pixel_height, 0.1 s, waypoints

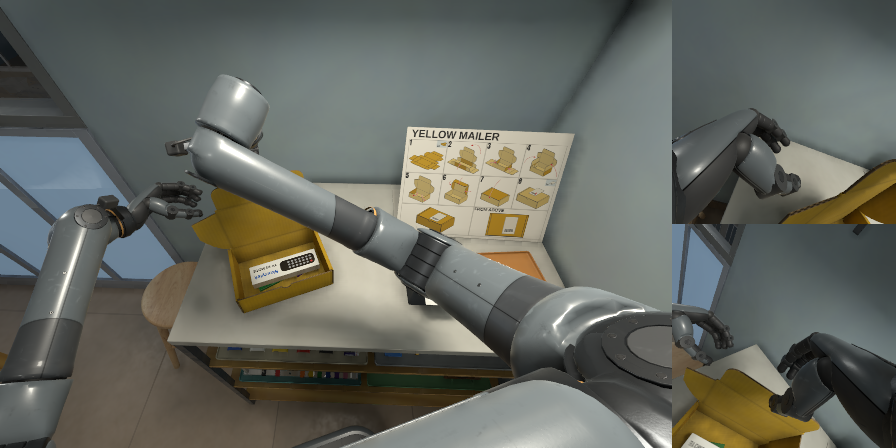R -188 381 465, -4 99 10, -33 -10 94, 34, tips 17 22 123, 26 72 124, 6 72 124, -15 73 121. L -330 497 479, 82 49 29, 33 0 -94, 44, tips 17 -17 124, 26 -77 125, 6 -77 125, -15 -77 121. Base. Head -17 50. Camera 692, 0 77 64, 100 0 0

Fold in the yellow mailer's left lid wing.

R241167311501500500499t500500500i500500500m500499500r500500500 L196205186500500500499t500500500i500500500m500500500r500500500 B500500499 E505499
